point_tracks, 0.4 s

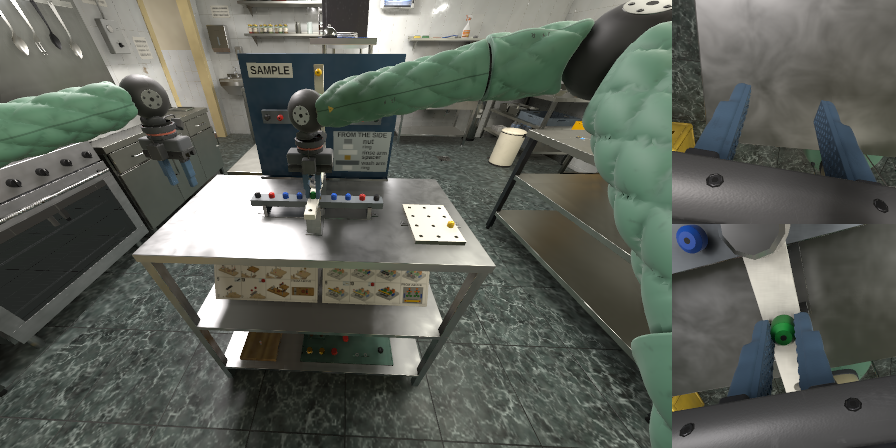R -64 -86 628, 0 80 60, 100 3 -3, 17. L -433 -122 635, 0 80 60, 99 9 -12, 50. Camera 430, 0 -80 -61
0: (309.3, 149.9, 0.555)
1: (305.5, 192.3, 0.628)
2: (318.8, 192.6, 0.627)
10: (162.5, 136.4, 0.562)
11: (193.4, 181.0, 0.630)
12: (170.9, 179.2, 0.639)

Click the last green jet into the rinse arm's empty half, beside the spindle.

0: (309.3, 149.3, 0.554)
1: (302.8, 191.7, 0.628)
2: (321.4, 192.2, 0.626)
10: (162.2, 136.2, 0.561)
11: (193.1, 180.9, 0.629)
12: (170.6, 179.1, 0.638)
